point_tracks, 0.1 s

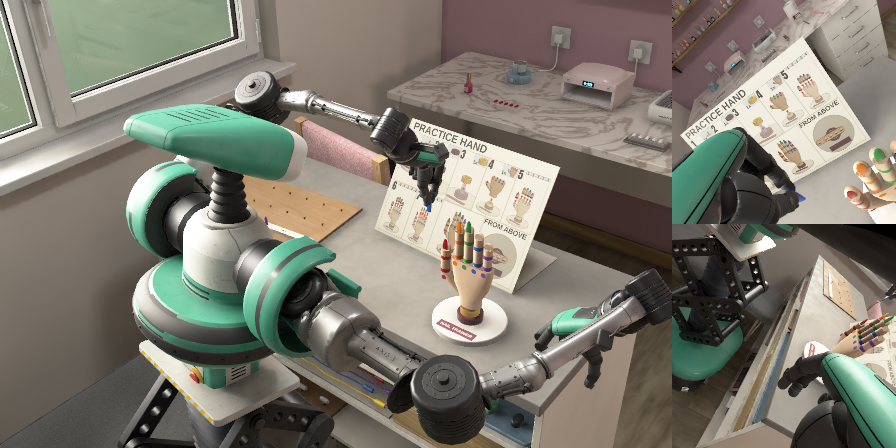R 378 238 1221, 6 84 53, -70 -35 62, 65, tips 15 7 124, 24 87 126, 7 87 125, -10 41 66, -21 39 60. L 191 -52 1528, 7 84 54, -65 45 -61, 0, tips 15 -41 125, 17 -54 126, 7 -45 63, -10 -43 56, -22 -42 51. Base. Camera 1037, -5 -85 -52
0: (574.2, 311.3, 1.157)
1: (589.7, 380.9, 1.194)
2: (543.0, 356.6, 1.247)
3: (0.015, 0.007, 0.124)
4: (0.024, 0.087, 0.126)
5: (0.007, 0.087, 0.125)
6: (-0.010, 0.041, 0.066)
7: (-0.021, 0.039, 0.060)
10: (428.0, 145.1, 1.463)
11: (425.2, 199.5, 1.522)
12: (430.8, 195.3, 1.534)
13: (0.015, -0.041, 0.125)
14: (0.017, -0.054, 0.126)
15: (0.007, -0.045, 0.063)
16: (-0.010, -0.043, 0.056)
17: (-0.022, -0.042, 0.051)
base: (0.000, 0.000, 0.000)

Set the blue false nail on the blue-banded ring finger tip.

0: (574.2, 311.3, 1.157)
1: (589.7, 381.0, 1.194)
2: (542.8, 356.5, 1.247)
5: (0.007, 0.088, 0.125)
7: (-0.021, 0.039, 0.059)
10: (449.8, 143.2, 1.419)
11: (447.0, 199.0, 1.479)
12: (452.7, 194.5, 1.491)
13: (0.016, -0.051, 0.122)
14: (0.018, -0.044, 0.123)
16: (-0.010, -0.043, 0.055)
17: (-0.021, -0.042, 0.051)
